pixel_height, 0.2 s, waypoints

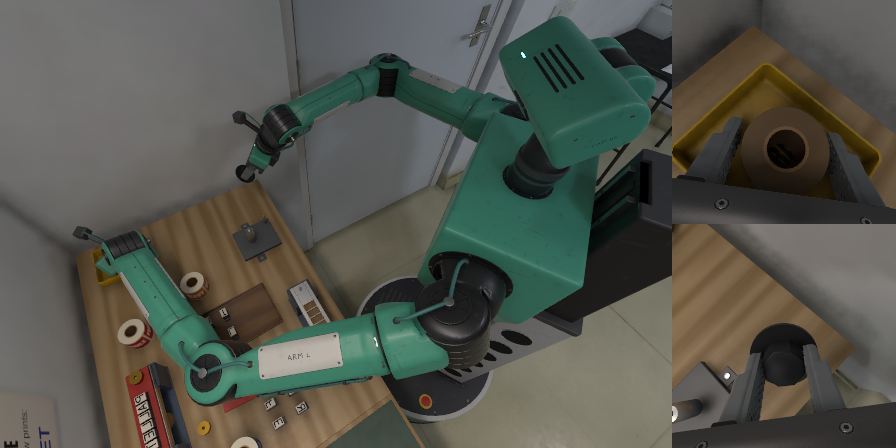R -242 684 632, -57 82 4, 12 4 99, 32. L -588 791 413, -61 73 31, 45 0 89, 68. Base. Camera 823, 1 83 55, 100 -1 0

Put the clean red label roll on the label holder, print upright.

R247169139500500500489 L116254037500500500505
